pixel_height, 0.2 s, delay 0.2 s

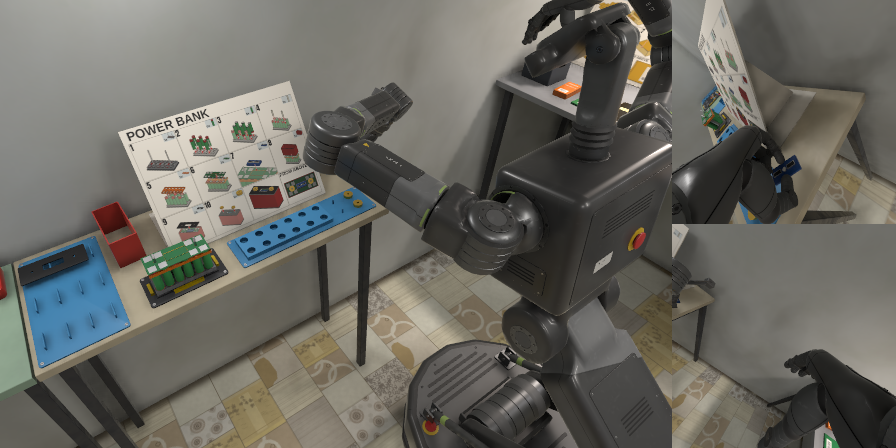R 496 422 1077, 0 100 0, -56 0 83, 96, tips 15 -12 123, 21 106 124, 4 106 125, -13 107 122, -28 104 102. L 21 710 998, -1 100 1, 99 1 12, 8, tips 18 -30 107, 18 -62 108, 6 -44 63, -10 -42 56, -22 -42 51. Base. Camera 761, -1 67 74, 100 2 0

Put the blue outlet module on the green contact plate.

R547045339500500500500 L335185058498520499492t500495497i501508497m500500500r500500500l501501500 B500500500
